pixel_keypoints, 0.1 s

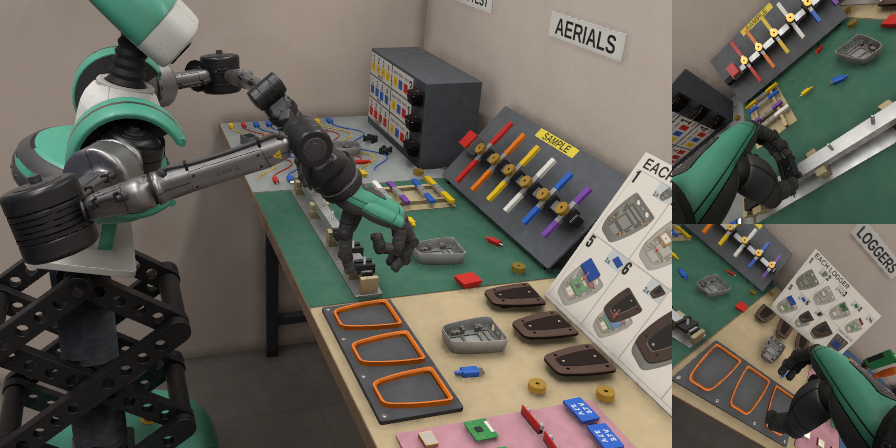R 52 55 1063, -4 91 42, 95 -10 29, 51, tips 16 14 124, 24 79 125, 6 80 125, -10 40 66, -21 39 60. L -43 -93 1603, -4 91 41, -96 8 -27, 26, tips 15 -26 124, 23 -67 125, 6 -67 125, -10 -43 56, -22 -42 51. Base. Camera 670, 4 -91 -42

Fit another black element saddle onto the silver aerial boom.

R540440500513560501557552499t500501500i500500500m500500500l500500500 L481356501472437502487435500t502473490i498513496m500513495r500500500l500500500 B500500500
